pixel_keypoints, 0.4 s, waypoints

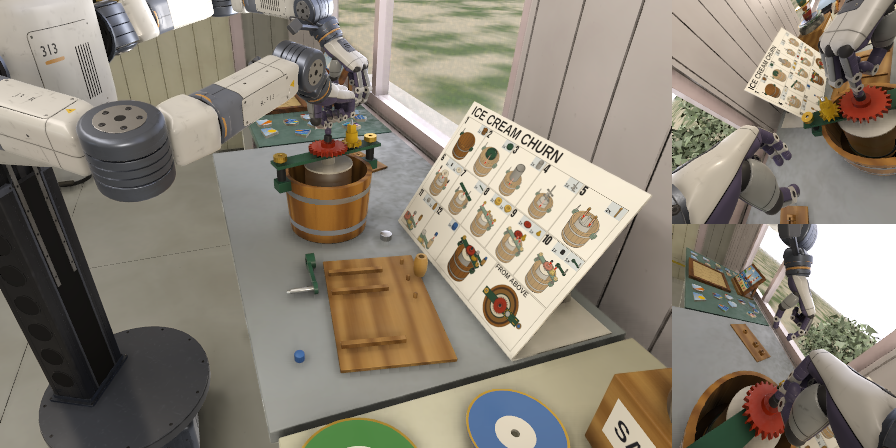R -16 -198 952, 6 70 72, 45 -66 60, 0, tips 21 44 80, 17 49 125, 6 44 74, -10 40 66, -22 39 60. L 29 -301 1093, 1 85 53, -84 -28 46, 34, tips 15 -22 124, 24 -71 125, 6 -71 126, -10 -40 66, -22 -39 59. Base. Camera 1341, 0 -85 -53

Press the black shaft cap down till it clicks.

R488294507489375505494367505t500500500i500498499m500500500r500500500l500500500 L512237501501312502522317499t500500500i500500500m500500500r500500500l500500499 B500500500
